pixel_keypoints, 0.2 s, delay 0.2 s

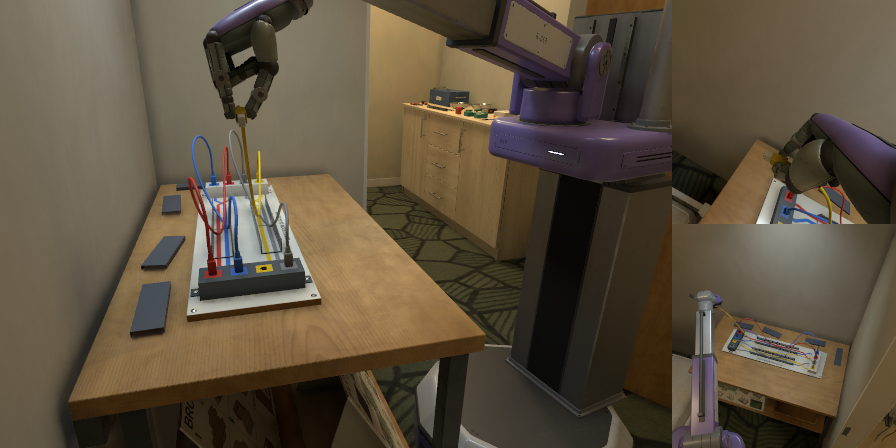R -107 -136 525, 6 99 12, -97 9 -23, 0, tips 16 42 121, 16 64 123, 7 33 70, -8 28 65, -17 31 57. Base. Camera 349, 0 -94 -35

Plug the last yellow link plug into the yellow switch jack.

R407250521423398586404400584t502518491i503483495m500500500r500500499l500500501 B500500500
